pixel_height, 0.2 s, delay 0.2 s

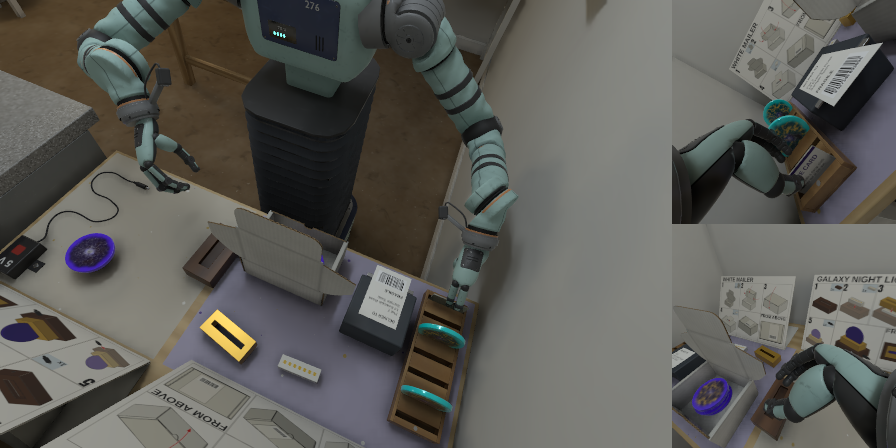R -224 498 408, 71 70 -10, -30 17 -94, 28, tips 12 19 104, 18 59 106, 3 60 105. L 303 626 249, 9 97 -23, 38 18 91, 28, tips 13 -19 105, 18 -60 105, 3 -59 105. Base. Camera 704, 8 84 54, 100 -10 0

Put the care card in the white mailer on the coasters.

R187175207500500500501t500500500i500500500m500500500 L452294074500500500493t500494500i500505500m500505500
